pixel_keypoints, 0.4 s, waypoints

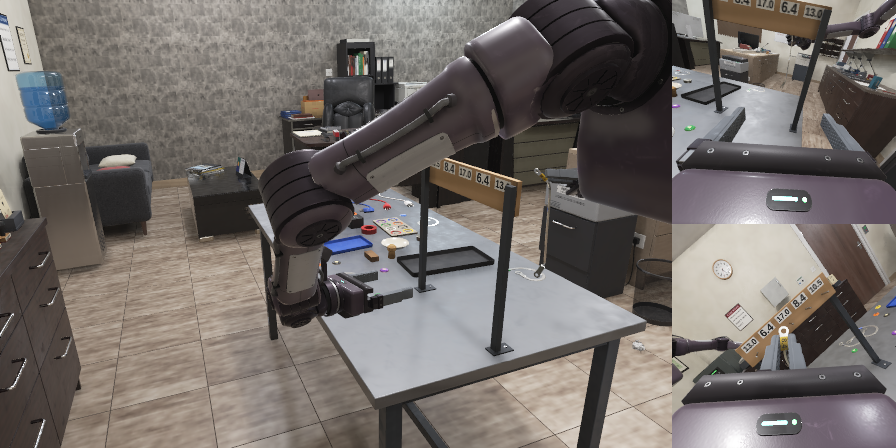R 509 -116 1101, -99 -8 -6, -8 29 95, 11. L 107 123 938, 87 -12 47, 48 18 -86, 110. Base. Camera 634, -3 -94 -33

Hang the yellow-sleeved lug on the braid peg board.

R686471564647438565644443554 L499605501 B500500500
